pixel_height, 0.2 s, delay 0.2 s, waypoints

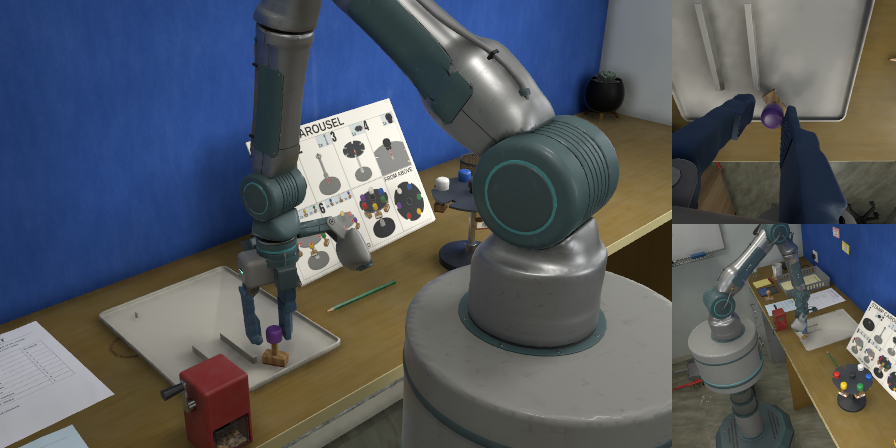R -99 691 1047, 1 100 0, 91 -1 41, 37. Base. Camera 755, -1 43 90, 100 1 0

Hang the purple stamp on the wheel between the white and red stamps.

R281329064500500500463 B501501500
